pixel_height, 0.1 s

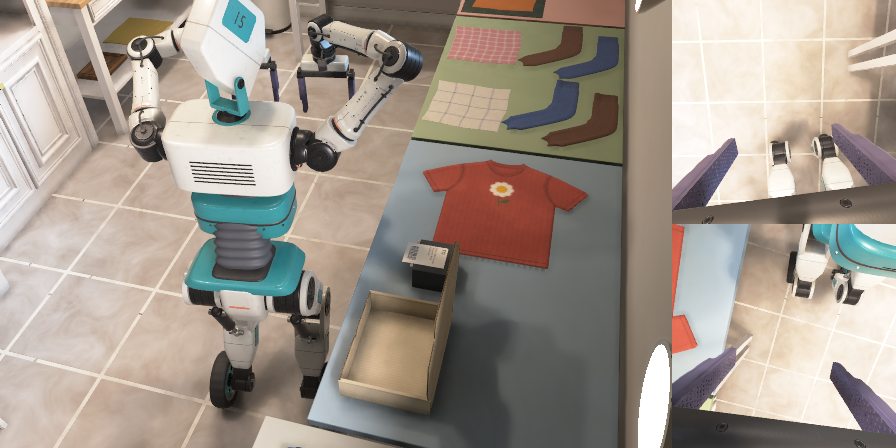R -100 1145 1684, 0 100 0, -99 0 17, 128. L -341 1204 1852, 0 100 0, 99 0 -17, 128. Base. Camera 1452, -5 69 72, 100 7 0

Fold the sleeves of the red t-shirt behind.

R328107307 L254097249 B557500499
